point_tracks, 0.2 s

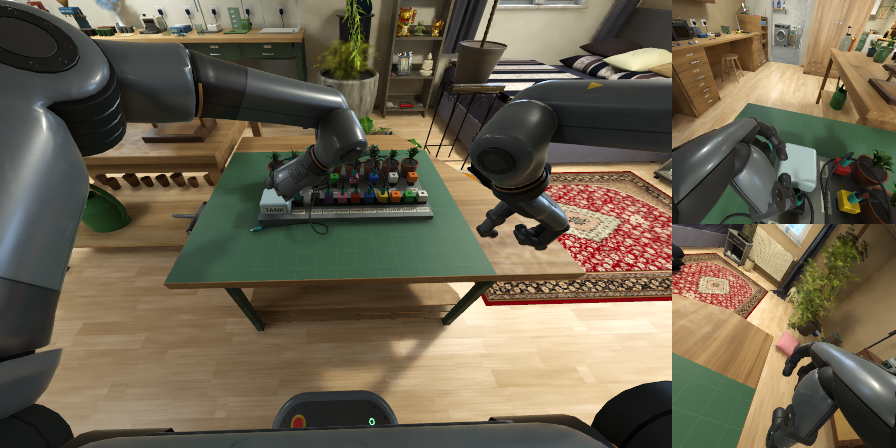R 329 29 430, 0 68 73, 98 13 -12, 28, tips 17 16 108, 27 77 109, 6 44 75, -13 40 67. L -120 -101 575, -19 9 98, 85 -48 21, 8, tips 17 -30 108, 25 -63 109, 6 -44 75, -13 -40 67. Base. Head -1 47. Camera 473, 0 -68 -74
0: (550.3, 188.2, 0.343)
1: (493.2, 236.3, 0.433)
2: (519.9, 239.7, 0.427)
3: (0.017, 0.016, 0.108)
4: (0.027, 0.077, 0.109)
5: (0.006, 0.044, 0.075)
6: (-0.013, 0.040, 0.067)
10: (287.9, 168.0, 0.458)
11: (293.1, 181.1, 0.578)
12: (283.6, 185.9, 0.572)
13: (0.017, -0.030, 0.108)
14: (0.025, -0.063, 0.109)
15: (0.006, -0.044, 0.075)
16: (-0.013, -0.040, 0.067)
base: (0.000, 0.000, 0.000)
head: (-0.026, 0.828)

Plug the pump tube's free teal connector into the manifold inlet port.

0: (550.2, 188.1, 0.343)
1: (493.1, 236.2, 0.433)
2: (519.9, 239.6, 0.428)
4: (0.026, 0.077, 0.108)
10: (277.6, 165.7, 0.455)
11: (289.5, 182.9, 0.575)
12: (279.3, 186.8, 0.570)
13: (0.017, -0.029, 0.108)
14: (0.025, -0.064, 0.109)
16: (-0.013, -0.041, 0.067)
